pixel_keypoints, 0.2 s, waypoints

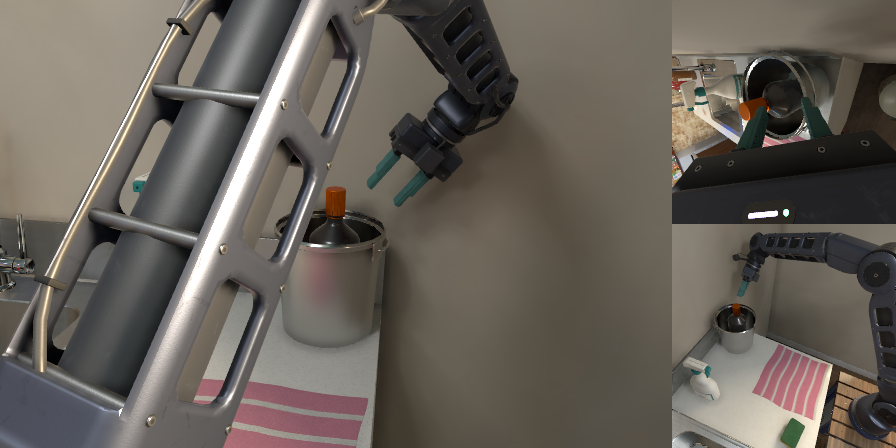R 86 -57 916, -60 67 44, 80 49 35, 48. Camera 497, 3 -94 -33

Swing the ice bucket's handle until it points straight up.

R619436528548472524572509529
